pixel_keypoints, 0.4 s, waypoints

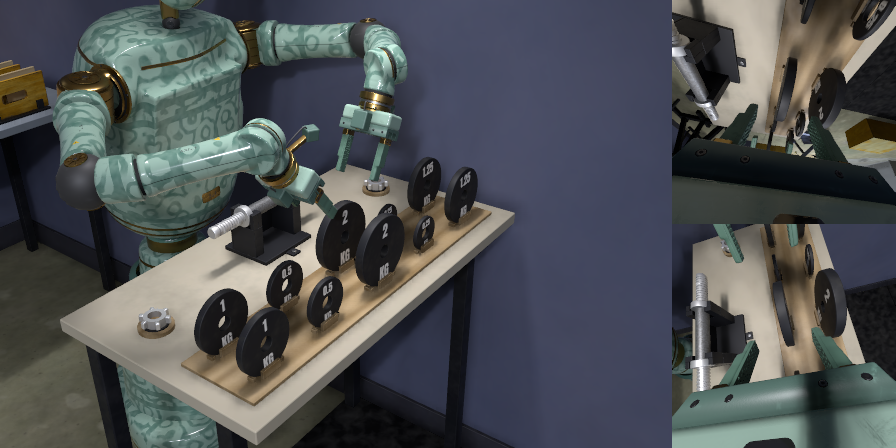R -43 -35 1405, 40 44 80, 79 28 -55, 75. L 43 -106 1495, -26 96 10, 80 27 -54, 71. Base. Camera 809, -2 -88 -48

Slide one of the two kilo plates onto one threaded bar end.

R469461555483496545509510558 L526395506523488512497476502 B500500500
